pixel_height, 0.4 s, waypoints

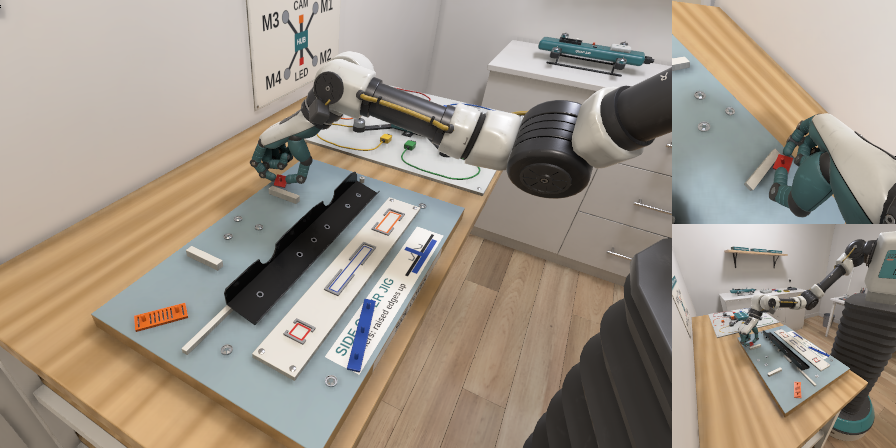R -83 416 664, -3 100 -9, -97 -1 23, 8, tips 18 30 106, 18 63 108, 6 43 71, -10 40 63, -21 39 57. Base. Camera 459, 2 61 80, 100 -4 0

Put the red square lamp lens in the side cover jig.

R285195076506509504492t500504498i500494498m500500495r500500496l500500497 B500500500
